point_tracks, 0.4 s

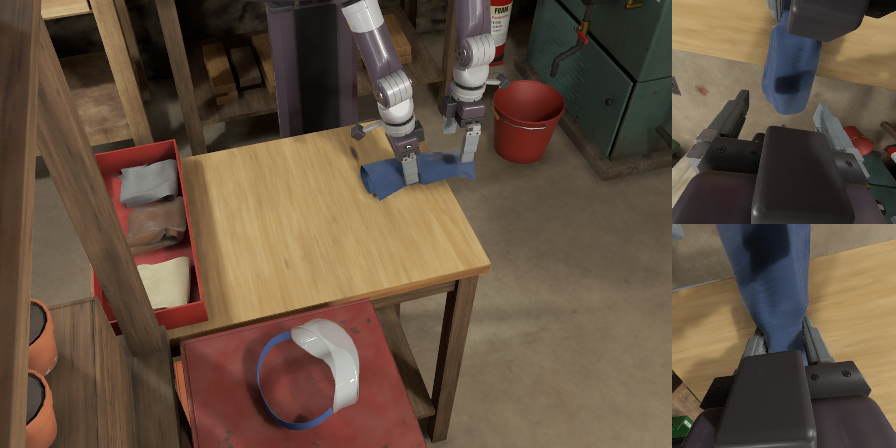R 157 -120 1538, 20 66 72, 24 68 -69, 49. L 265 -178 1514, -3 73 69, -24 -67 70, 94. Base. Camera 1874, -3 -68 -74
0: (398.8, 127.3, 1.451)
1: (401.3, 159.1, 1.562)
2: (411.1, 178.7, 1.514)
10: (465.4, 94.0, 1.431)
11: (447.6, 126.0, 1.554)
12: (466.6, 157.0, 1.474)
base: (0.000, 0.000, 0.000)

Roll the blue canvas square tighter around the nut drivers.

0: (407.4, 126.1, 1.453)
1: (408.4, 155.5, 1.569)
2: (420.7, 179.6, 1.511)
10: (472.0, 92.9, 1.433)
11: (453.8, 124.9, 1.556)
12: (472.6, 155.8, 1.476)
